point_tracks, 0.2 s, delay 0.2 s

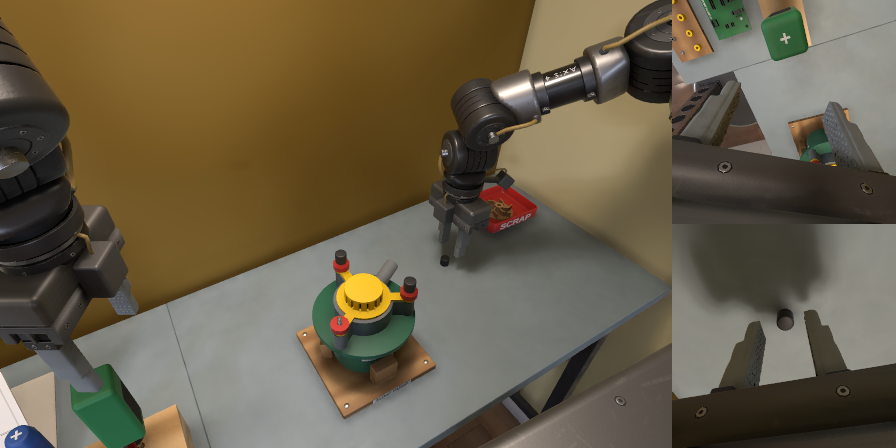R 226 38 840, 4 76 64, 47 55 -69, 36. L -218 109 409, 4 76 65, 3 -65 76, 74. Camera 1432, -4 -76 -65
0: (459.8, 192.9, 0.763)
1: (441.6, 234.4, 0.859)
2: (460.6, 251.2, 0.821)
10: (45.1, 246.4, 0.331)
11: (125.3, 299.4, 0.445)
12: (82.1, 384.3, 0.373)

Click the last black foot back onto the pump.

0: (452.5, 210.1, 0.783)
1: (435.5, 248.6, 0.880)
2: (453.7, 265.7, 0.841)
10: (44.9, 246.5, 0.332)
11: (125.1, 299.3, 0.445)
12: (81.8, 384.0, 0.374)
